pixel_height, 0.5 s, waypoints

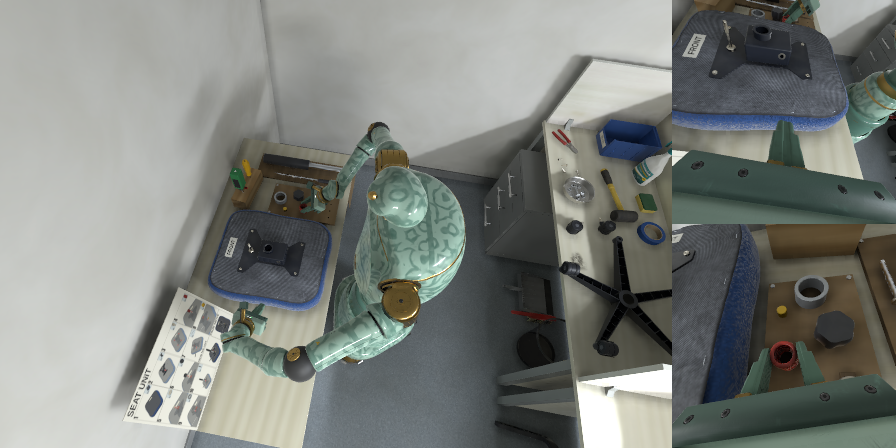R -88 1474 865, -68 73 0, 0 0 100, 34. L -221 1366 368, 26 67 70, 94 0 -35, 0. Base. Camera 1517, 4 88 47, 100 -4 0

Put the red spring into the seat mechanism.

R301202081500500500490 L260306151
